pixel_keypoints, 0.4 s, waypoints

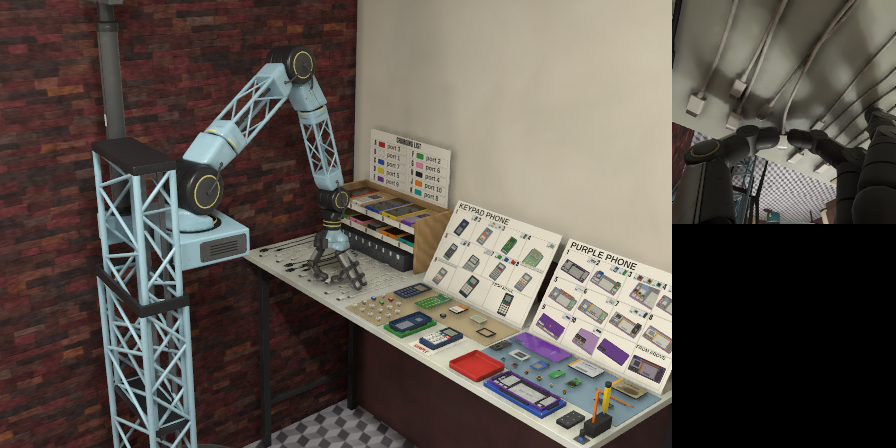R -21 188 2551, -4 98 18, 94 10 -33, 8, tips 0 -18 157, 30 109 168, 0 14 159, -30 109 169. Camera 1063, 1 -94 -34

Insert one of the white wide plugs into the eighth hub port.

R494528500491581499496581500t500510495i500488507m500485491r500499501
